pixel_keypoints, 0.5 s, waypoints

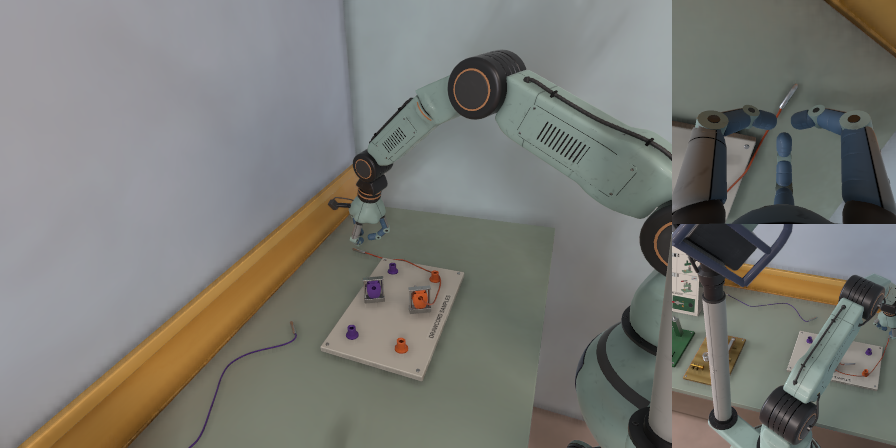R 77 40 1194, -5 74 67, 54 -55 64, 19, tips 0 -18 132, 15 8 133, -15 9 132. Base. Camera 1460, -10 -88 -47

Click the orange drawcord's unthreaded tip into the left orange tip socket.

R531471499522527497531513501t500499499i500500500m500500500 B503492500
